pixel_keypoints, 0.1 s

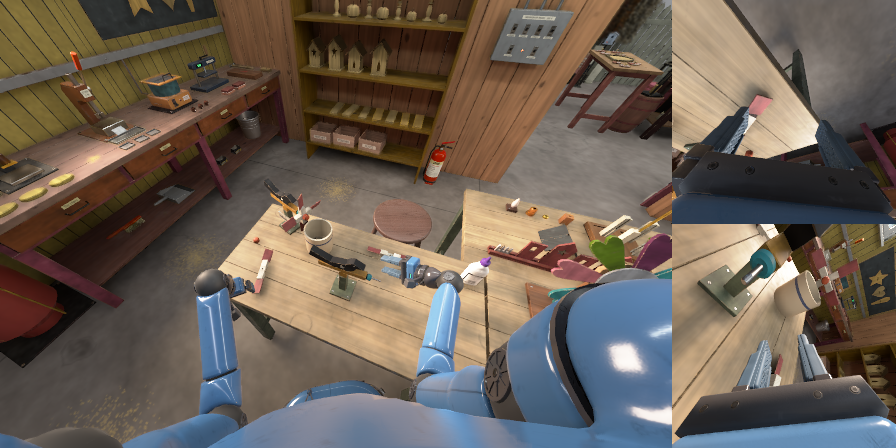R 186 151 839, -74 -13 65, -14 -93 -35, 39. L -351 248 797, -9 41 91, -93 29 -22, 94. Base. Camera 877, 0 -65 -76

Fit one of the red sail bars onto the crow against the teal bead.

R578564513550565519549544529 L389595500 B500500500
